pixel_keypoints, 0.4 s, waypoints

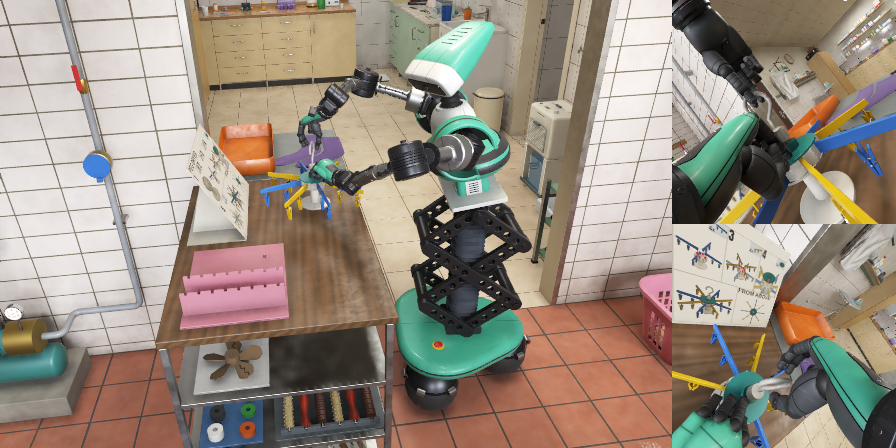R -86 -274 1869, 1 83 56, -79 -33 51, 35, tips 15 22 124, 23 71 125, 6 72 125, -10 40 65, -22 39 59. L -57 -161 1898, -42 33 85, 45 89 -13, 0, tips 21 -44 80, 17 -49 125, 6 -44 74, -10 -40 66, -22 -39 60. Base. Camera 907, -4 -87 -49

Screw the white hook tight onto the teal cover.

R473330500479382501469377499t500501500i500500500m500501500r500500500l500500499 L497411502484437502482429502t500500500i502513495m500501500r500500500l500500500 B500500500
